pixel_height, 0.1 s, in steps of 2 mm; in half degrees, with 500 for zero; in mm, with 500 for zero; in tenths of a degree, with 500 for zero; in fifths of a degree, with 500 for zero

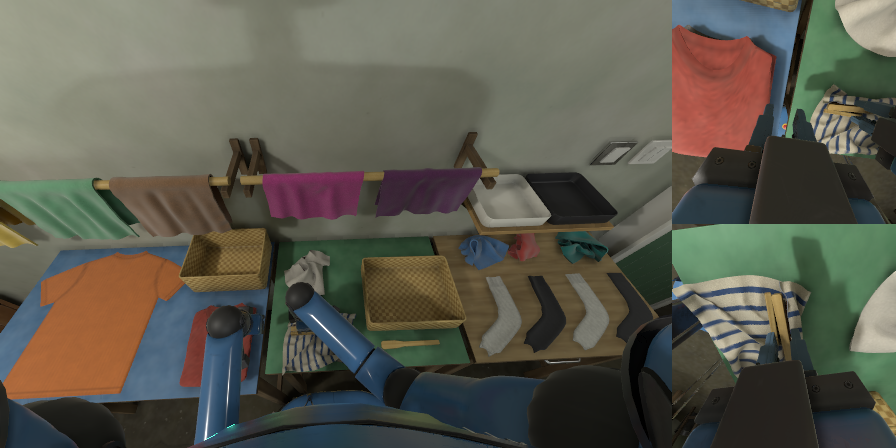R -92 859 266, 0 100 0, -13 0 99, 21. L -246 798 242, -1 97 26, 100 0 5, 30. Base. Head -3 52. Camera 1684, 0 78 62, 100 0 0

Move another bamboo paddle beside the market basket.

R307324411 L253325443 B500500500
